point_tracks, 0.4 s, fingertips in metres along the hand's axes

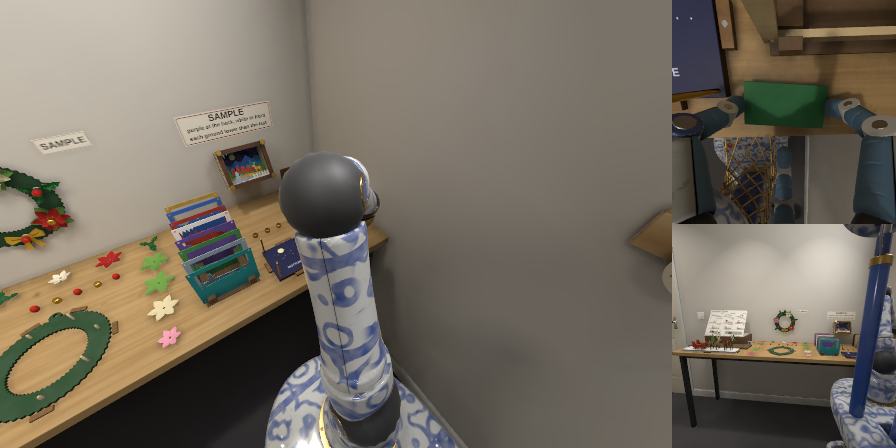R 32 97 787, -14 58 80, 99 4 14, 79, tips 0 -52 147, 43 29 146, -34 20 146. Base. Head -38 42. Camera 613, 0 -74 -67
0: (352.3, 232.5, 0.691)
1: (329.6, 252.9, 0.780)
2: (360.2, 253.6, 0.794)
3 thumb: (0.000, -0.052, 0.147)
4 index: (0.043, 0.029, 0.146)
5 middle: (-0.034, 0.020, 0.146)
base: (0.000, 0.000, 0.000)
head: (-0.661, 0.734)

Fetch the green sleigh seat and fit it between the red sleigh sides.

0: (353.4, 214.5, 0.646)
1: (331.5, 238.4, 0.736)
2: (359.5, 239.3, 0.748)
3 thumb: (0.000, -0.048, 0.147)
4 index: (0.041, 0.021, 0.146)
5 middle: (-0.037, 0.022, 0.147)
